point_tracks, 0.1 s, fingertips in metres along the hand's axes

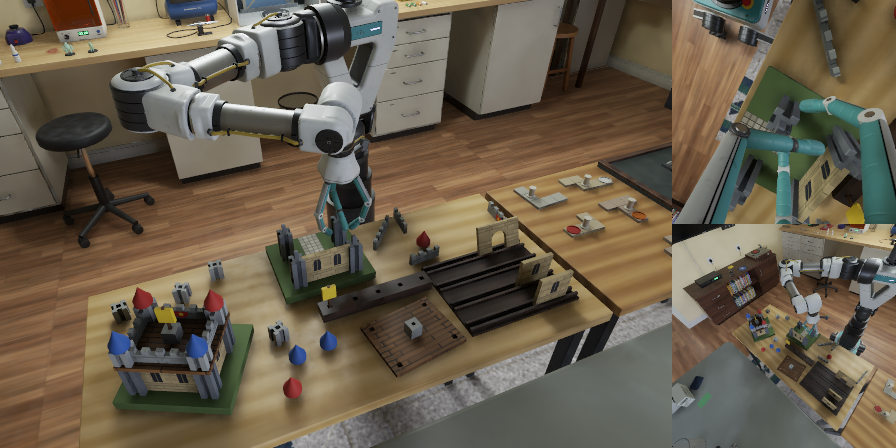R 5 -1 1049, 0 70 71, 35 67 -66, 54, tips 0 42 167, 25 14 200, -25 14 199. Base. Camera 720, -4 -79 -61
0: (337.5, 181.2, 0.964)
1: (331.6, 211.8, 1.074)
2: (343.1, 233.7, 1.025)
3 thumb: (0.000, 0.042, 0.167)
4 index: (0.025, 0.014, 0.200)
5 middle: (-0.025, 0.014, 0.199)
base: (0.000, 0.000, 0.000)

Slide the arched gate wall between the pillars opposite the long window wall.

0: (337.6, 180.4, 0.963)
1: (331.7, 211.0, 1.072)
2: (343.3, 233.1, 1.023)
3 thumb: (0.000, 0.043, 0.167)
5 middle: (-0.025, 0.015, 0.200)
